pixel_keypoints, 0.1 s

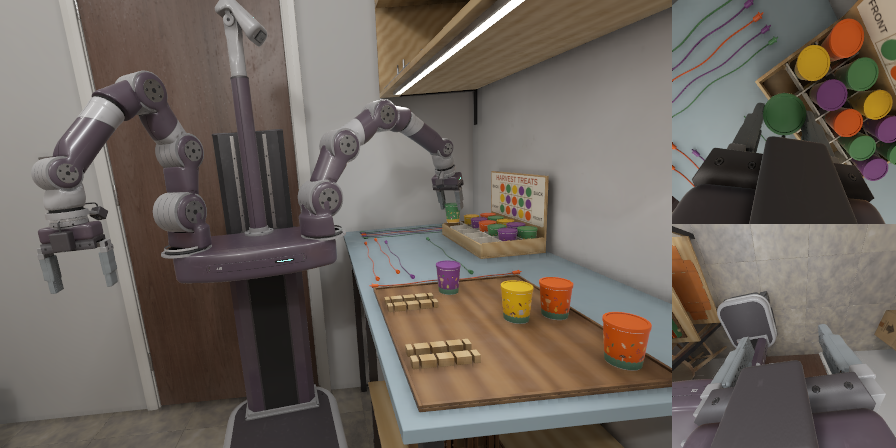R -521 121 715, 8 98 20, -98 11 -15, 94. L 424 -68 1268, 30 85 42, 74 7 -67, 54. Base. Camera 347, -8 -98 -20

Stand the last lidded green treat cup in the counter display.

R236502500279580500219592500 L609428520623471524606470517 B500500500
